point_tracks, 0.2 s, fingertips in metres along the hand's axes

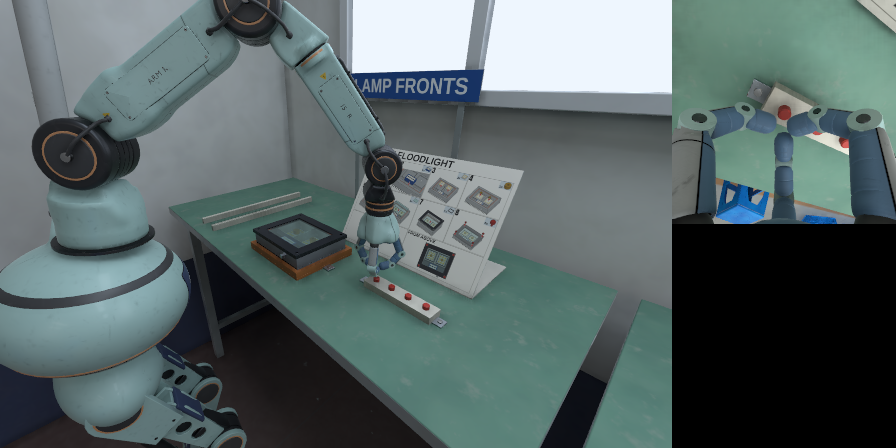R 95 110 739, 2 91 41, 66 30 -69, 11, tips 0 -17 130, 11 6 128, -10 6 128. Base. Camera 450, -1 -91 -41
0: (377.7, 223.2, 0.690)
1: (370.8, 267.6, 0.750)
2: (380.8, 273.0, 0.728)
3 thumb: (0.000, -0.017, 0.130)
4 index: (0.011, 0.006, 0.128)
5 middle: (-0.010, 0.006, 0.128)
base: (0.000, 0.000, 0.000)

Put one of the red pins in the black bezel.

0: (377.5, 224.0, 0.690)
1: (368.6, 267.2, 0.755)
2: (383.2, 275.1, 0.724)
3 thumb: (0.000, -0.021, 0.133)
4 index: (0.018, 0.010, 0.132)
5 middle: (-0.018, 0.011, 0.132)
